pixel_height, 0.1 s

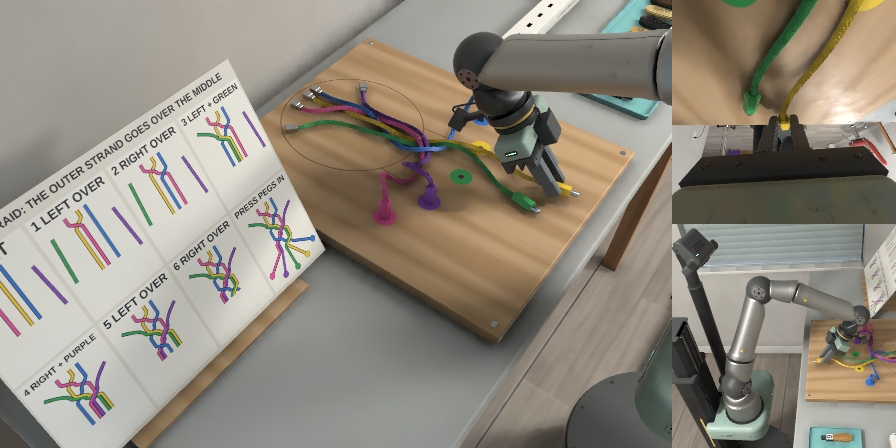R 317 722 721, 56 80 -21, 40 -3 92, 17. Camera 751, 0 75 66, 100 0 0

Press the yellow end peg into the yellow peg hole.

R548165050516507521483
